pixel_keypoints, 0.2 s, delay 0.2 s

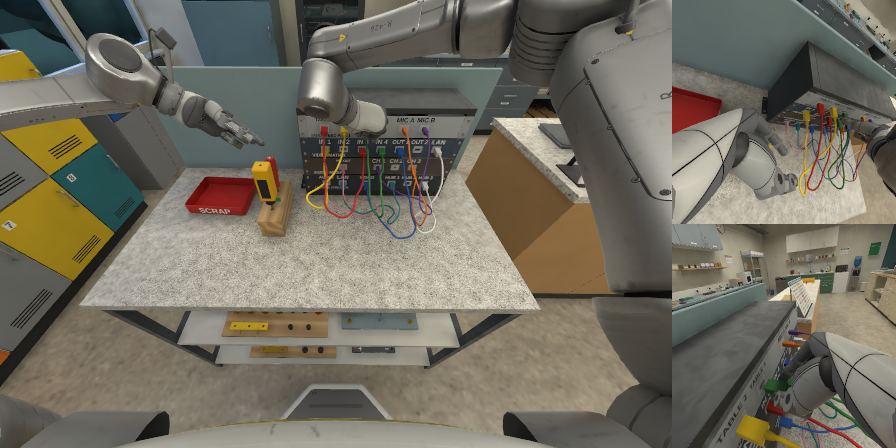R 82 -251 616, 2 4 100, 100 -1 -2, 5, tips 16 35 134, 17 65 135, 7 49 68, -11 47 61. L -183 -190 503, 84 52 11, -1 21 -98, 18, tips 15 -27 134, 16 -74 135, 7 -47 80, -11 -43 71. Base. Head 0 48. Camera 1411, 0 -67 -75

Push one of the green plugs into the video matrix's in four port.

R535326503525362502531362502t504531487i506471487m500500500r500499500 L370327500t500499501i500500500m500500499r500500500 B500500500 E500499
